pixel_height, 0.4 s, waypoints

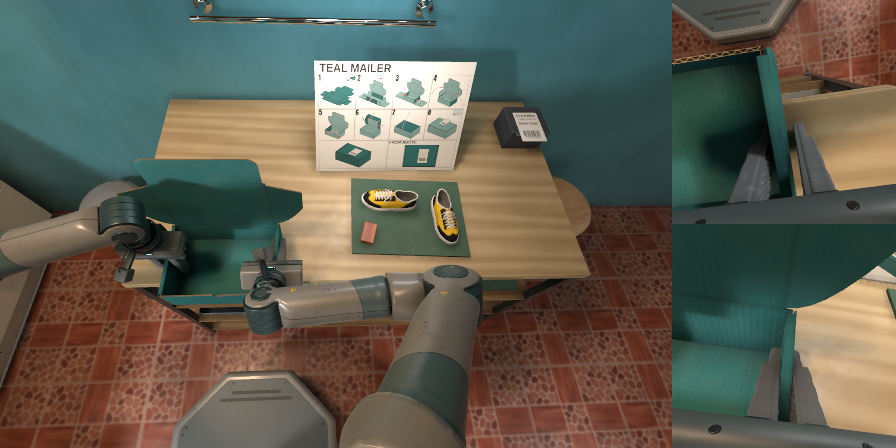R -112 792 344, -3 62 79, 100 0 3, 9. L -361 812 283, 0 100 0, -100 0 -3, 24. Base. Camera 830, 4 89 45, 100 -4 0

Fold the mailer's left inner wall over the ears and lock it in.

R278243038500500500491 L174265037500500500501 B500500500
